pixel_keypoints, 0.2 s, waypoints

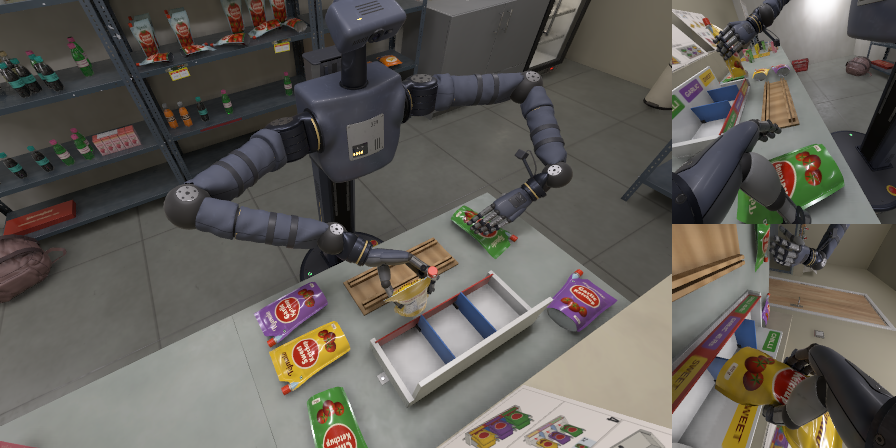R 173 160 718, 46 87 -17, 89 -44 16, 53, tips 21 13 125, 21 82 125, 4 79 126, -11 82 122, -28 99 105. L 467 -27 1012, -28 38 88, 78 -45 45, 96, tips 16 19 119, 21 -113 120, 4 -114 121, -12 -114 117, -28 -111 97. Base. Camera 1658, -5 -66 -75

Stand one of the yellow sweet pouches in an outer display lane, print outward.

R540546505558624492578605499t499507500i500496500m500498500r500500500l500501500 L674460500655474500634498500t500500500i500500500m500500500r500500500 B500500500
